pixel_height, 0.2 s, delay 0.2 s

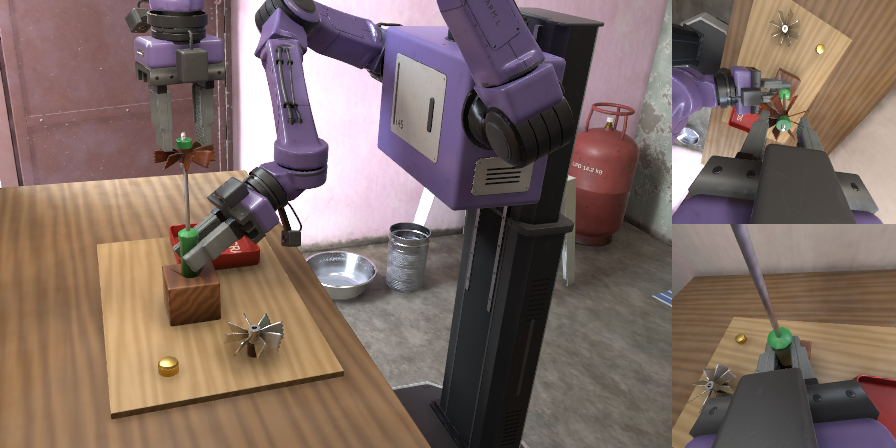R -178 424 808, -69 50 -53, -61 0 79, 21. L -179 256 807, 1 100 0, -82 0 -58, 42. Base. Camera 521, 2 41 91, 100 -5 0

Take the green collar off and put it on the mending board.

R189254097500500500479 L183135266500500500472 B500500500
